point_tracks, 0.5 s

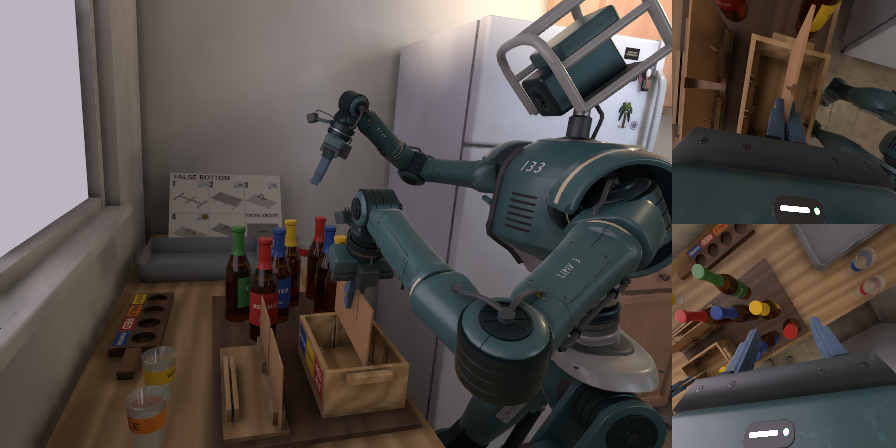R -49 -120 1124, -45 87 22, 8 -21 97, 69. L 29 141 792, -16 80 58, 96 -1 28, 2. Base. Camera 1291, 6 -97 -23
0: (337.0, 135.6, 1.097)
1: (314.4, 179.1, 1.081)
2: (318.5, 175.6, 1.167)
10: (363.5, 249.9, 0.722)
11: (356.4, 298.8, 0.795)
12: (344.9, 299.5, 0.789)
base: (0.000, 0.000, 0.000)

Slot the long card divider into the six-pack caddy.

10: (359.9, 259.7, 0.740)
11: (354.2, 310.6, 0.805)
12: (343.9, 311.3, 0.799)
